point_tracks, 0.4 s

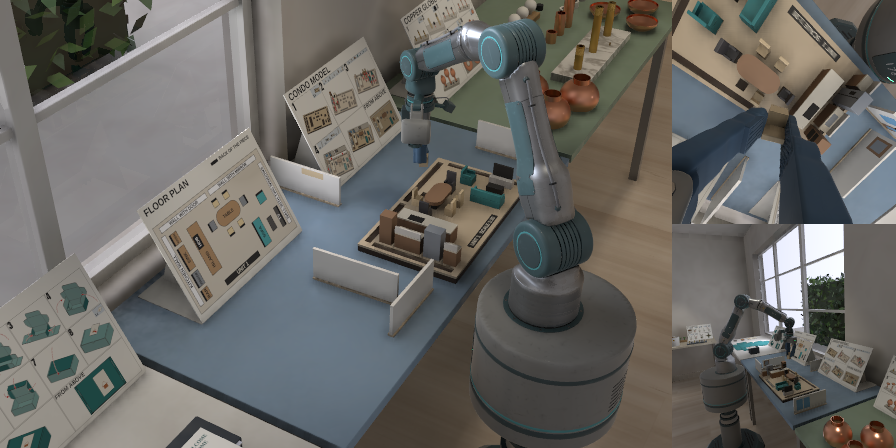R 210 -166 2402, 4 87 50, -16 50 -85, 22. Base. Camera 1463, -1 -81 -58
0: (419.2, 112.0, 2.342)
1: (419.9, 152.7, 2.420)
2: (418.5, 160.1, 2.384)
base: (0.000, 0.000, 0.000)

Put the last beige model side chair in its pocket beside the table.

0: (420.5, 129.2, 2.460)
1: (423.0, 168.2, 2.533)
2: (418.0, 174.1, 2.505)
